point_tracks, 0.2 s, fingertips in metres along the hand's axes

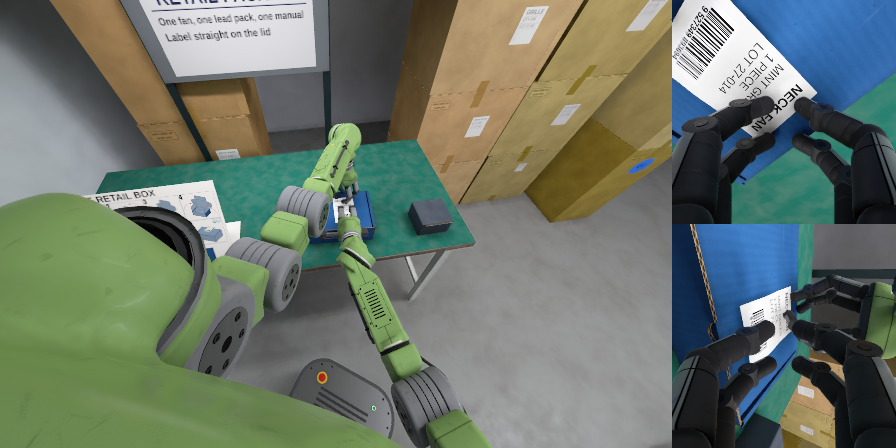R 33 -29 829, -7 -47 88, -4 -88 -48, 14, tips 19 -15 146, 18 15 146, -18 15 146, -18 -15 147. L 26 -106 923, 0 57 82, -76 -53 37, 16, tips 18 16 145, 18 -16 146, -18 -15 146, -18 16 146. Base. Camera 788, 0 -58 -81
0: (348.8, 232.4, 0.723)
1: (344.8, 218.7, 0.837)
2: (344.6, 209.8, 0.821)
3 thumb: (0.019, -0.015, 0.146)
4 index: (0.018, 0.015, 0.146)
5 middle: (-0.018, 0.015, 0.146)
6 ring: (-0.018, -0.015, 0.147)
10: (342.7, 170.9, 0.824)
11: (338.3, 192.3, 0.930)
12: (345.7, 197.0, 0.916)
13 thumb: (0.018, 0.016, 0.145)
14 index: (0.018, -0.016, 0.146)
15 middle: (-0.018, -0.015, 0.146)
16 ring: (-0.018, 0.016, 0.146)
base: (0.000, 0.000, 0.000)

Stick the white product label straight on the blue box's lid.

0: (348.8, 233.3, 0.722)
1: (344.8, 219.6, 0.835)
2: (344.6, 210.6, 0.819)
10: (342.2, 174.4, 0.834)
11: (337.7, 195.6, 0.939)
12: (345.4, 200.5, 0.924)
13 thumb: (0.018, 0.017, 0.146)
14 index: (0.018, -0.017, 0.147)
15 middle: (-0.018, -0.017, 0.146)
